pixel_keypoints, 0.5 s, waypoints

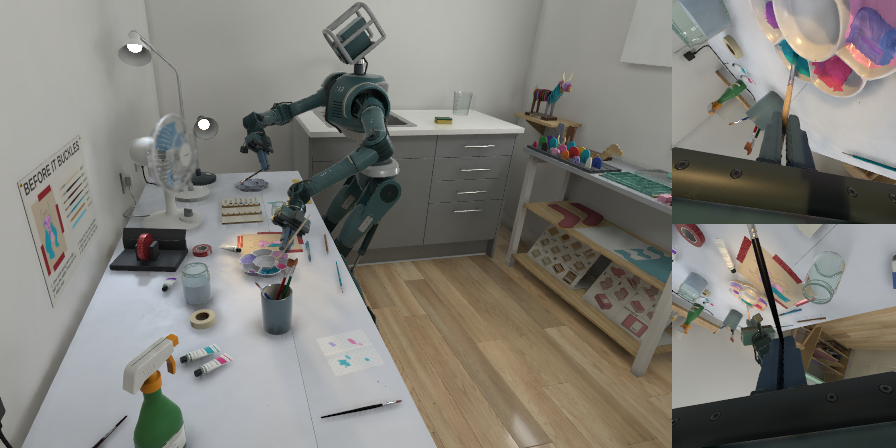R -261 -213 1598, 30 88 -38, 47 21 86, 3. L -151 68 1286, -15 79 -59, 77 47 44, 7. Base. Camera 685, 3 -91 -42

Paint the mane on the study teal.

R421374500428412503430414497 L457469504451517503447513506 B500500500
